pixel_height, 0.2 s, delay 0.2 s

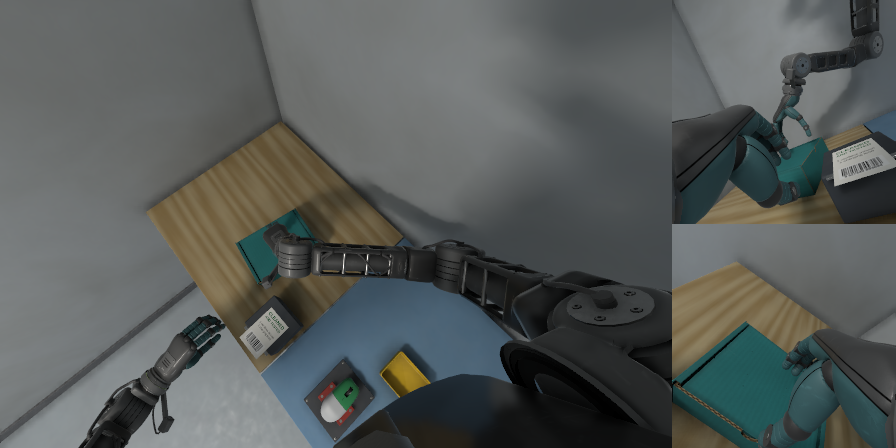R -163 738 208, 0 100 0, -61 0 79, 79, tips 15 0 124, 21 94 125, 4 94 125, -12 95 121. L -310 733 -19, 48 71 51, -35 69 -63, 30, tips 15 -25 124, 21 -69 125, 4 -70 125, -13 -70 121. Base. Camera 855, 0 93 36, 100 0 0

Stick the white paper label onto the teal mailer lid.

R280248117500500500501t500500500i500500500m500499500r500500500 L232356103523517497499t500499500i500501500m500500500r500499500 B500500500
